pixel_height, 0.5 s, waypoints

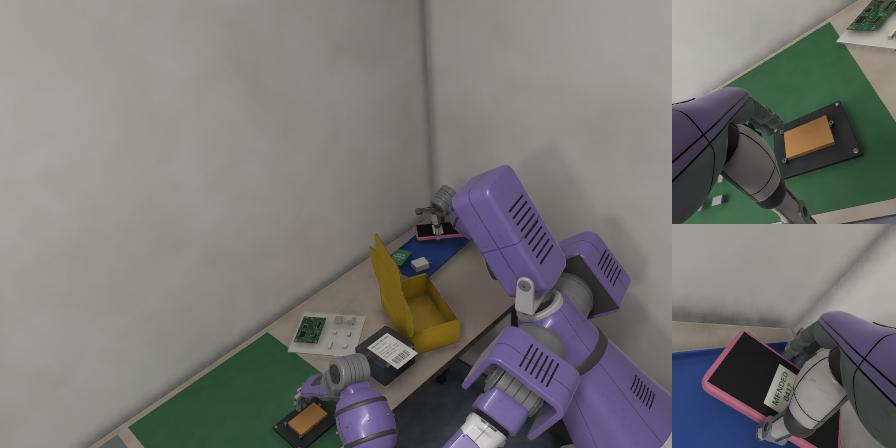R 185 1231 1779, 0 100 7, -2 -7 100, 71, tips 16 4 125, 21 90 126, 4 91 125, -13 90 122. L -177 1176 1003, 0 100 0, 82 0 -57, 96, tips 15 12 123, 21 -106 124, 4 -106 125, -13 -107 122. Base. Camera 1291, -7 55 83, 99 13 0

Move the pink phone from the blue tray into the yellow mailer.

R436226066496497500485t500536495i500479499m501491499r501495500 L325409114
